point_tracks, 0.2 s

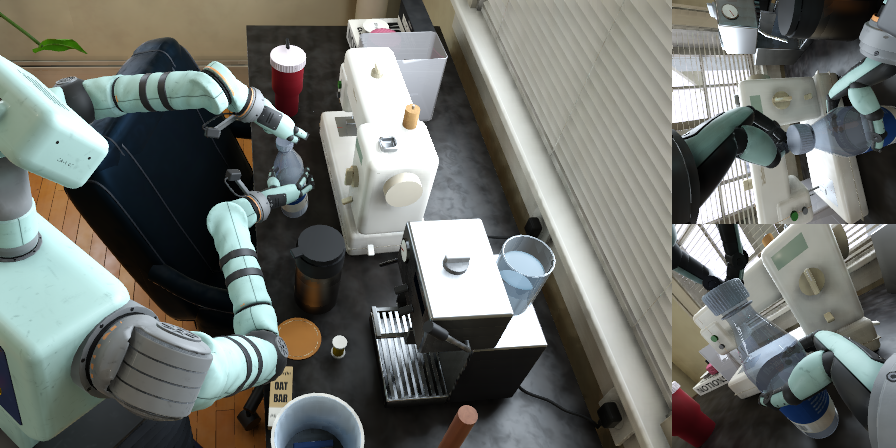R -96 -111 1342, 9 -63 77, 99 13 -2, 53, tips 12 6 105, 18 73 108, 5 72 105. L -86 -179 1255, 28 5 96, -86 -43 27, 0, tips 10 -45 99, 17 -41 102, 5 -49 104. Camera 1082, 8 -64 -77
0: (280.9, 204.8, 1.249)
1: (272.9, 168.6, 1.343)
2: (307.0, 173.0, 1.341)
3: (0.012, 0.006, 0.105)
4: (0.018, 0.073, 0.108)
5: (0.005, 0.072, 0.105)
10: (268.9, 121.4, 1.140)
11: (287.7, 131.5, 1.258)
12: (296.1, 135.5, 1.253)
13: (0.010, -0.045, 0.099)
14: (0.017, -0.041, 0.102)
15: (0.005, -0.049, 0.104)

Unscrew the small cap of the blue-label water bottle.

0: (282.5, 204.8, 1.254)
1: (277.8, 169.4, 1.347)
2: (304.8, 173.1, 1.347)
3: (0.016, 0.043, 0.099)
4: (0.016, 0.056, 0.108)
5: (0.004, 0.062, 0.103)
10: (269.7, 114.2, 1.131)
11: (286.0, 123.9, 1.250)
12: (299.7, 130.4, 1.241)
13: (0.012, -0.027, 0.105)
14: (0.017, -0.053, 0.105)
15: (0.004, -0.053, 0.105)
